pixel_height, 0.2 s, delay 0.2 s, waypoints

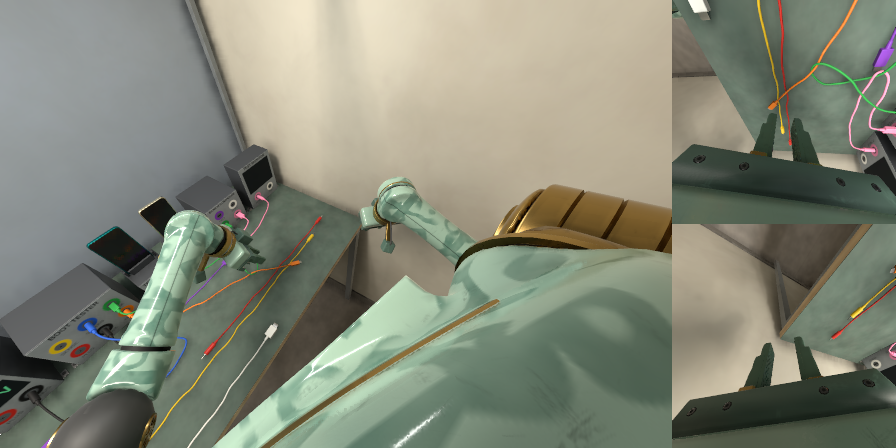R 109 516 408, -9 91 40, -98 0 -21, 30. L -216 534 316, 30 91 28, -67 0 74, 22. Base. Head -40 51. Camera 661, 0 78 63, 100 0 0

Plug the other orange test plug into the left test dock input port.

R372225144500500500500 L256255127500500500500 B504486422
